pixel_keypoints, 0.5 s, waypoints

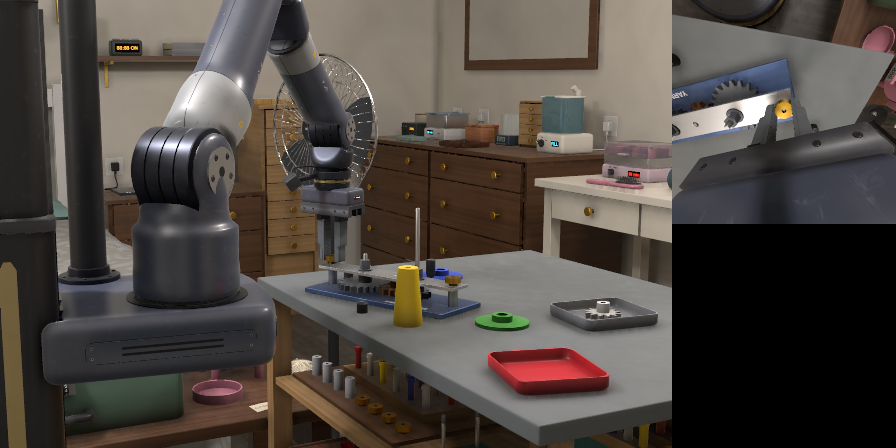R -6 54 1743, 1 99 16, -77 -10 63, 23. Base. Camera 389, -1 -99 -16

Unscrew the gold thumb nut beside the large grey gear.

R495444500508545499485540501
